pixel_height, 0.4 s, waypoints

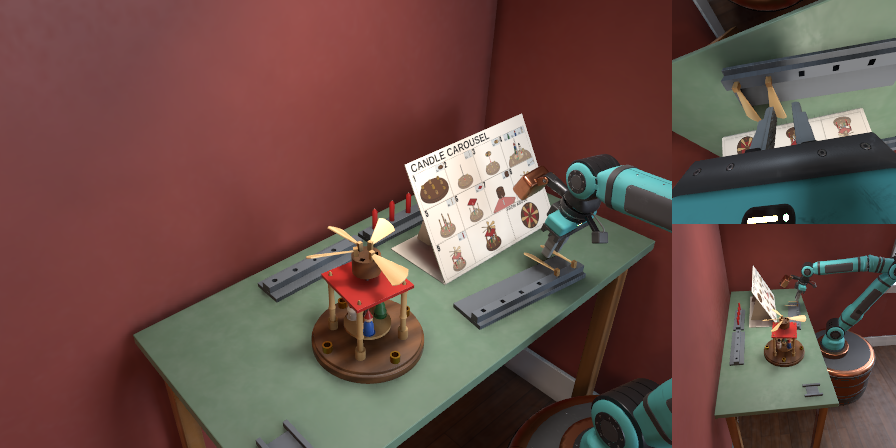R 457 853 1141, -15 96 24, -82 1 -57, 23. Camera 961, -2 56 83, 100 4 0

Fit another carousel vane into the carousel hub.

R556262061501508502500
